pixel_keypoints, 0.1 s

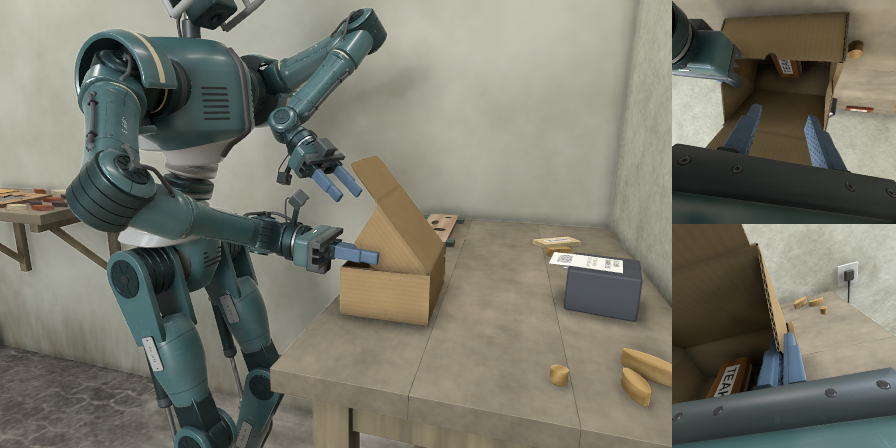R 61 54 791, 93 16 -33, -36 22 -91, 2. L 20 -63 934, 62 70 -35, 63 -19 75, 52. Base. Camera 346, -1 -97 -23

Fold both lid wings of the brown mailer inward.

R470528500537545496534548501 L474346475515417474479422478 B500500500
